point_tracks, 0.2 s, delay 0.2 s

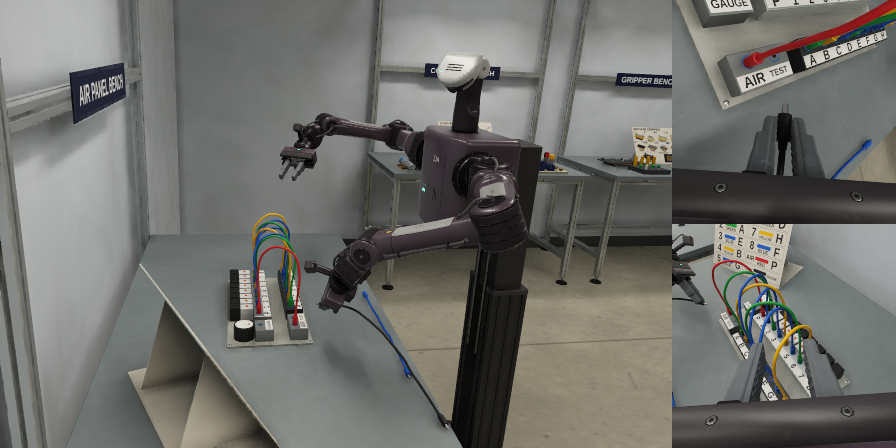R -153 -154 1802, -31 68 -66, -94 -14 29, 33. L -28 201 1447, -33 49 80, 30 -76 58, 12. Base. Camera 742, 5 -95 -30
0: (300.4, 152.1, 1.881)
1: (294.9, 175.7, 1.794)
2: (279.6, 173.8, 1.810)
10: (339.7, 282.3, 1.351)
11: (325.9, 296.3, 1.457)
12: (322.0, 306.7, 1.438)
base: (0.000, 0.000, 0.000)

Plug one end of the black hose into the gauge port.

0: (300.4, 152.1, 1.881)
1: (294.9, 175.7, 1.794)
2: (279.6, 173.7, 1.810)
10: (307.3, 273.0, 1.295)
11: (298.7, 290.2, 1.401)
12: (300.1, 297.8, 1.391)
